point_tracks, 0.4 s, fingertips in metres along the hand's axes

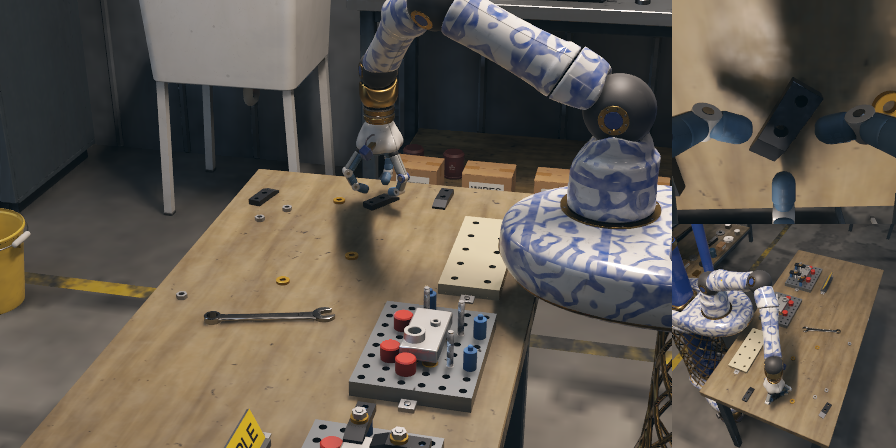R 89 -67 2221, 4 90 43, -66 -30 69, 47, tips 0 -32 133, 28 16 133, -27 16 133. Base. Camera 944, -2 -90 -44
0: (378.6, 132.8, 2.169)
1: (391.6, 194.3, 2.198)
2: (368.3, 184.7, 2.244)
3 thumb: (0.000, -0.032, 0.133)
4 index: (0.028, 0.016, 0.133)
5 middle: (-0.027, 0.016, 0.133)
base: (0.000, 0.000, 0.000)

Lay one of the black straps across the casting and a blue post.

0: (377.7, 134.1, 2.168)
1: (390.6, 195.5, 2.198)
2: (367.2, 185.5, 2.244)
3 thumb: (0.000, -0.031, 0.133)
5 middle: (-0.028, 0.016, 0.133)
